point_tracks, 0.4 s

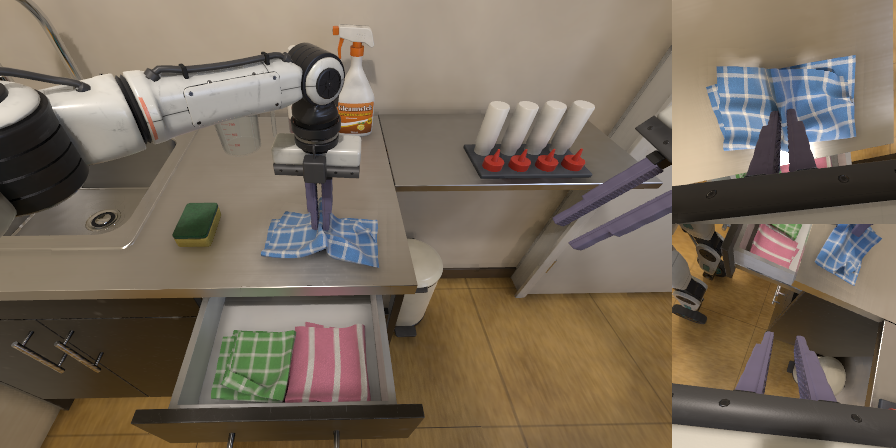R 325 8 423, -50 55 67, -18 -82 54, 28. L -28 -5 571, 0 70 72, 100 5 -5, 9. Base. Head 0 46. Camera 1371, 0 -70 -72
0: (683.2, 170.3, 0.342)
1: (584.0, 243.9, 0.409)
2: (562.9, 214.5, 0.436)
10: (317.2, 166.2, 0.485)
11: (327.8, 220.6, 0.570)
12: (312.0, 219.8, 0.571)
base: (0.000, 0.000, 0.000)
head: (0.001, 0.801)

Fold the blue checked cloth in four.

0: (683.1, 170.4, 0.342)
1: (584.0, 243.9, 0.410)
2: (562.9, 214.5, 0.436)
10: (317.0, 163.1, 0.481)
11: (326.8, 218.4, 0.566)
12: (312.6, 217.7, 0.567)
head: (0.001, 0.799)
